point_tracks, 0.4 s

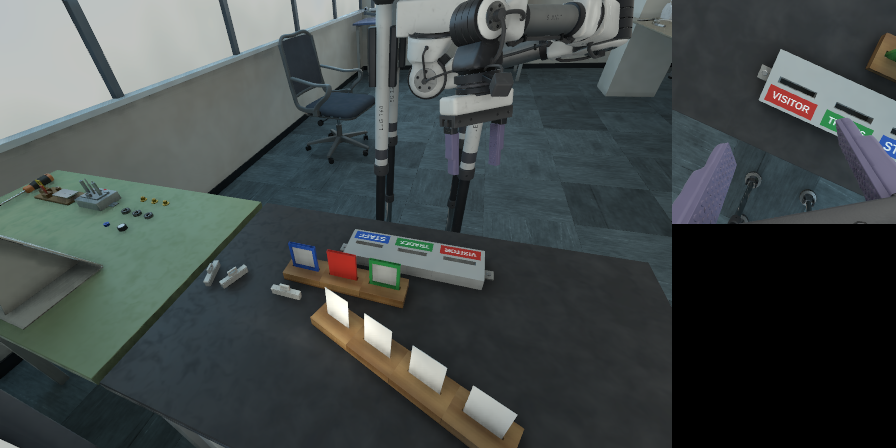R 254 -112 569, 15 91 40, -96 23 -17, 75. Base. Camera 523, -9 -78 -62
0: (474.9, 92.1, 0.522)
1: (495.6, 156.9, 0.577)
2: (450.0, 167.2, 0.561)
base: (0.000, 0.000, 0.000)

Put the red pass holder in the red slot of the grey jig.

0: (423.7, 114.2, 0.531)
1: (448.8, 181.2, 0.567)
2: (397.1, 185.2, 0.568)
